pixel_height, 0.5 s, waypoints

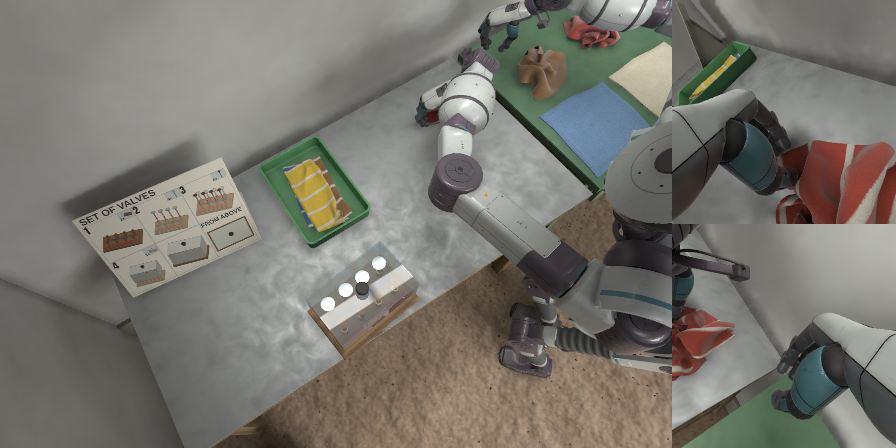R 461 1125 1164, 1 100 1, -90 0 43, 27, tips 21 35 153, 30 82 155, 6 82 155. L 253 1247 971, 3 100 1, 97 -3 23, 29, tips 21 -33 154, 30 -82 154, 6 -83 154. Base. Camera 1268, -6 91 42, 100 6 0

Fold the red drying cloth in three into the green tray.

R494044142500500500501t500500500m500499500 L432117018500500500481t500489499i500509500m500510500 B500500500
